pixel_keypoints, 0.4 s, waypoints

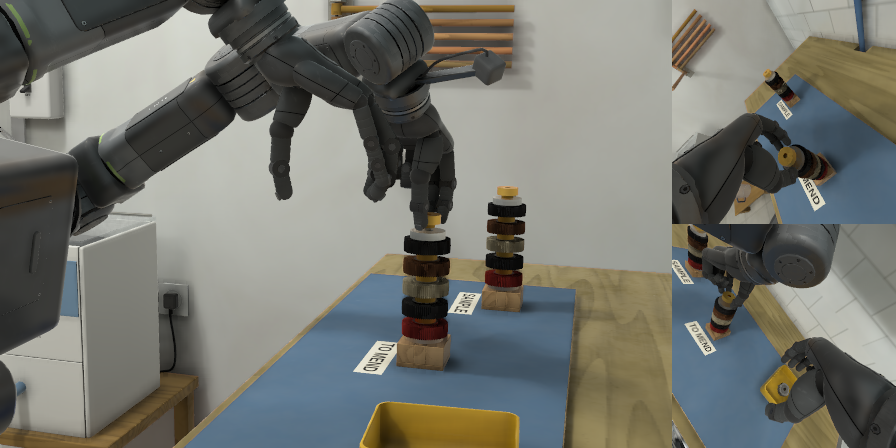R -6 -36 833, -1 98 18, 99 -1 14, 67, tips 15 5 124, 21 87 125, 4 88 125, -12 88 122, -27 90 109. L 107 -11 1037, -1 98 18, -40 16 -90, 34, tips 15 -22 124, 24 -71 125, 6 -71 125, -10 -40 66, -21 -39 59. Camera 1233, 1 -98 -18

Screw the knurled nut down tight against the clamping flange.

R493245499448441500536440499t500500500i500501500m500500500r500500500l500499500 L594329500584488505596480494t500493500i500507500m500504500r500500500l500500500
